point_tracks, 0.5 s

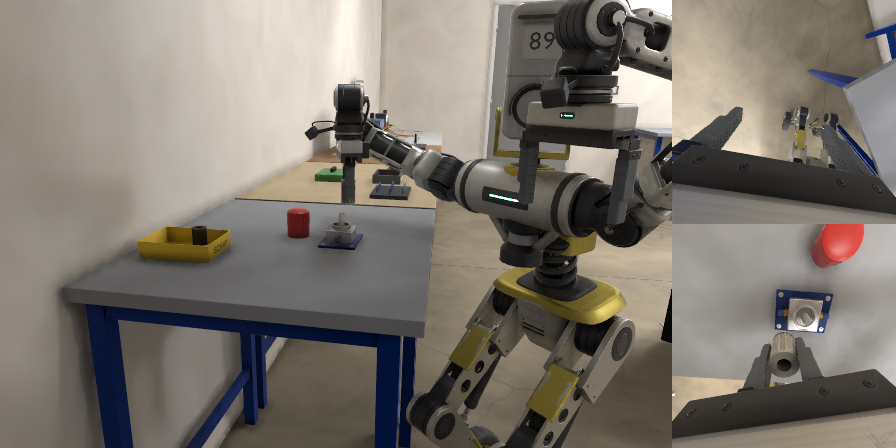R 29 -75 1157, 0 97 25, -9 -25 96, 31. L 287 -26 620, 0 96 26, -54 -22 81, 110. Base. Camera 365, 0 -97 -26
0: (347.7, 137.9, 1.126)
1: (348.7, 192.6, 1.132)
2: (346.1, 188.4, 1.182)
10: (579.9, 102.3, 0.588)
11: (522.6, 192.9, 0.672)
12: (619.8, 213.0, 0.567)
base: (0.000, 0.000, 0.000)

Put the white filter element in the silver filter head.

0: (340.4, 136.3, 1.167)
1: (341.0, 188.7, 1.178)
2: (339.1, 185.3, 1.219)
10: (579.8, 102.3, 0.588)
11: (522.5, 193.0, 0.672)
12: (619.7, 213.0, 0.567)
